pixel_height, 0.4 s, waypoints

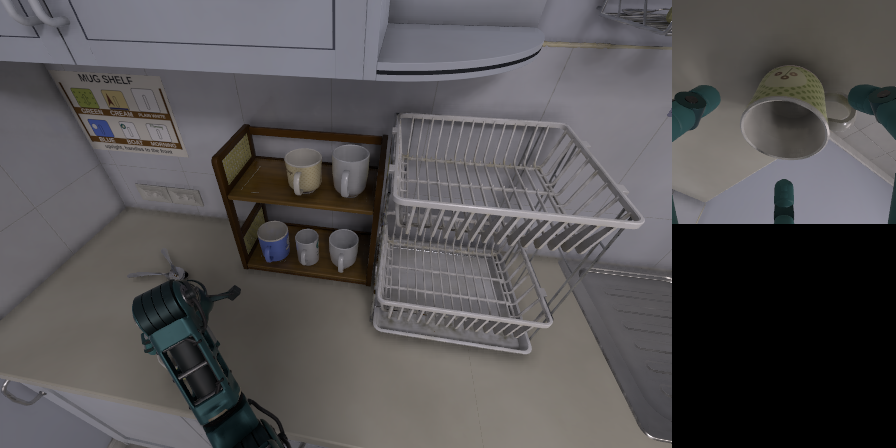R -314 610 328, -27 96 1, 1 1 -100, 109, tips 0 -63 152, 55 31 153, -55 32 153. Base. Head -1 41. Camera 725, 0 66 75, 100 0 0

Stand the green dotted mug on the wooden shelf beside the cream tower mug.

R190347108548466521499t500500500i499500500m500500500 B500500500
